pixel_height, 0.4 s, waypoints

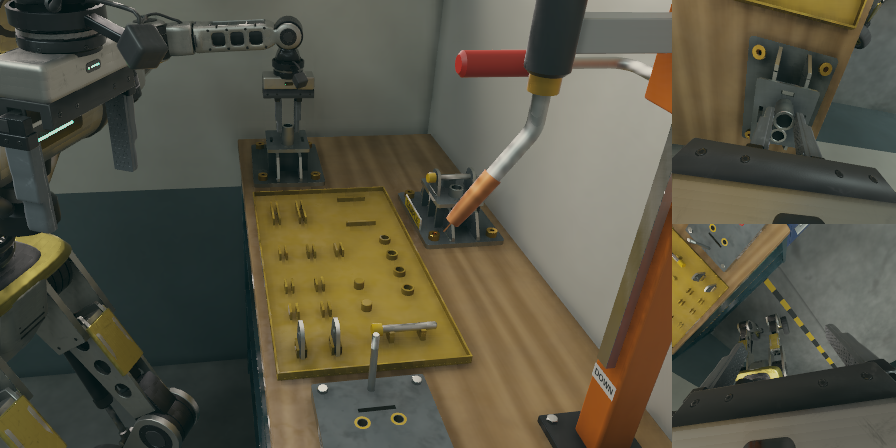R -204 258 499, 0 100 0, -27 0 -96, 110. L -86 544 1377, 0 100 0, -99 0 -14, 27. Base. Camera 653, 2 50 87, 100 -4 0

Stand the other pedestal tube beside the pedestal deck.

R086183396 L287129099500500500490 B500500500
